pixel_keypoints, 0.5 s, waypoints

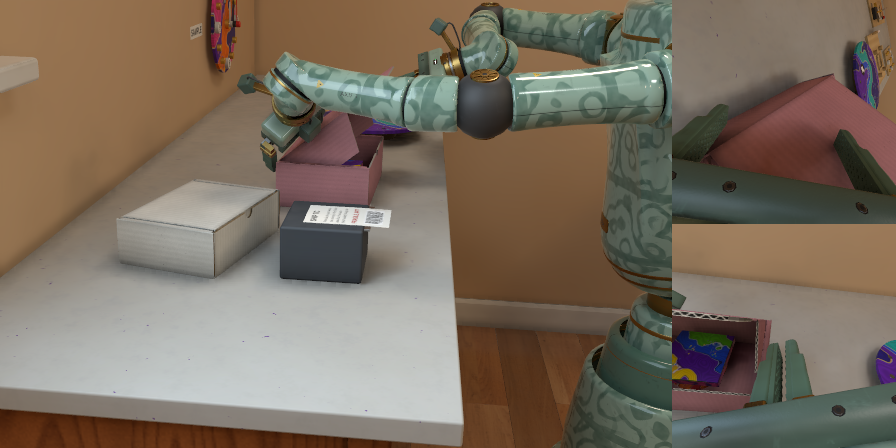R 94 -254 1599, -93 26 27, 5 -62 78, 6. L -72 -144 1458, -4 33 94, 65 -71 27, 109. Base. Camera 1285, 3 -95 -32

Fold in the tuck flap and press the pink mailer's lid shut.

R606197489557266489546233487 L457328500482338500433413500 B500500500
